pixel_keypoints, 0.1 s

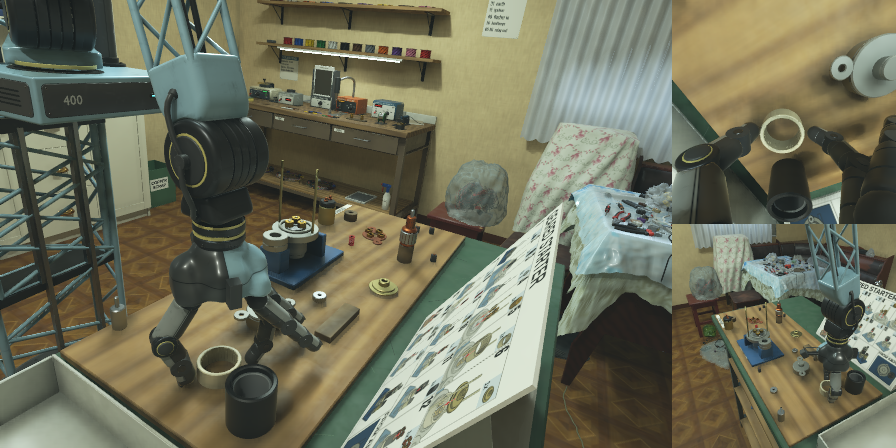R -153 181 546, -9 92 38, 86 -11 49, 65, tips 0 -46 176, 30 125 157, 0 43 178, -30 123 159. Base. Camera 426, 10 -92 -38

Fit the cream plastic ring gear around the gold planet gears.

R384583500354712502414687498t500502500i500500500m500498500r500502498 B500500500
